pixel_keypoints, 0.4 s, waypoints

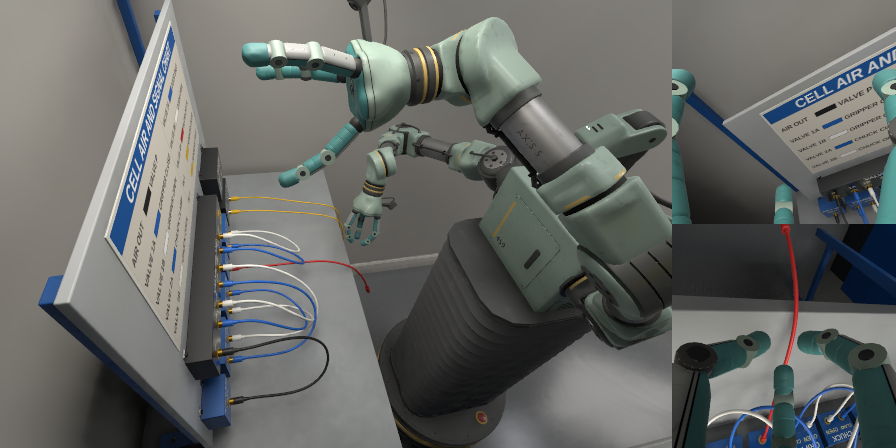R 66 43 1045, -25 88 39, -4 40 -92, 26, tips 0 -21 147, 18 11 147, -18 10 147. L -69 -129 376, -97 22 -7, -21 -73 65, 142, tips 0 82 147, 71 -41 147, -71 -41 147. Base. Camera 1732, 8 -67 -74

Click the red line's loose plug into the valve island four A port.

R542504591534553568530558572i500500500m500500500 L541291500430273500444388500
